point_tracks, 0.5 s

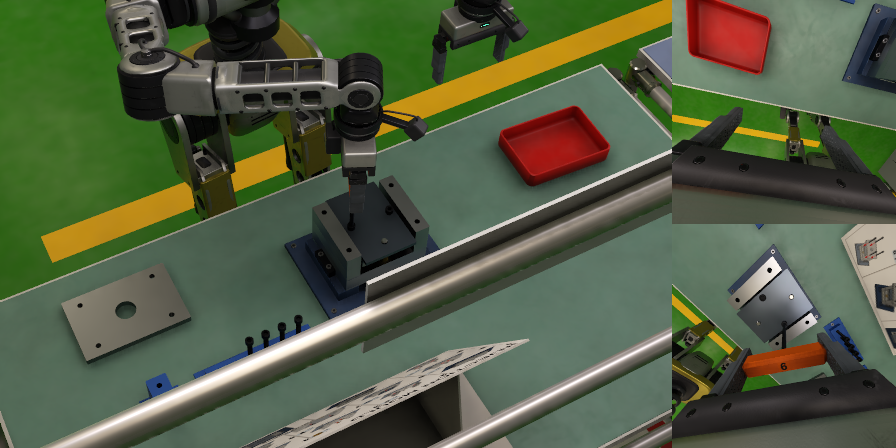R 28 -67 1581, -3 60 80, 6 80 -60, 89. L 224 -270 1766, -2 61 80, -89 36 -29, 110. Base. Camera 2374, 2 -60 -80
0: (356.6, 124.9, 1.486)
1: (350.9, 151.5, 1.614)
2: (355.7, 207.4, 1.548)
10: (476.9, 8.4, 1.670)
11: (434.6, 75.2, 1.746)
12: (500.2, 51.3, 1.785)
base: (0.000, 0.000, 0.000)

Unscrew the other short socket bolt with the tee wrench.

0: (356.2, 124.3, 1.486)
1: (322.5, 169.2, 1.591)
2: (384.1, 188.4, 1.571)
10: (476.9, 8.4, 1.671)
11: (434.6, 75.2, 1.747)
12: (500.2, 51.3, 1.785)
